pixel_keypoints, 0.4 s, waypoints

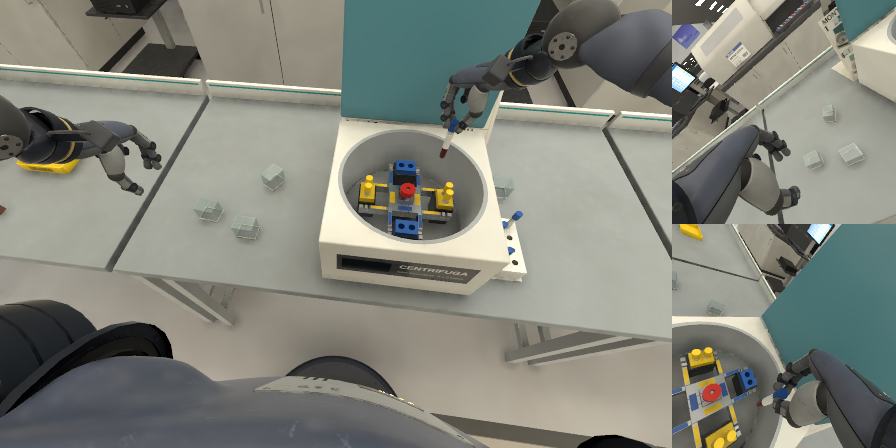R 231 -196 557, 0 54 84, -49 -73 47, 7, tips 14 35 124, 24 56 125, 6 58 125, -10 43 56, -22 42 51. L -342 -87 509, 0 52 85, -6 85 -52, 44, tips 15 -17 124, 24 -76 126, 7 -76 125, -10 -40 66, -21 -39 59. Base. Camera 666, 0 -53 -85

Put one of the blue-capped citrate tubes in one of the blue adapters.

R602274601587362588582353581t500513496i498493498m500493497r500500500l500500500 L261342501302445503315408498t500500500i500500500m500501500r500500500l501500500 B500500500
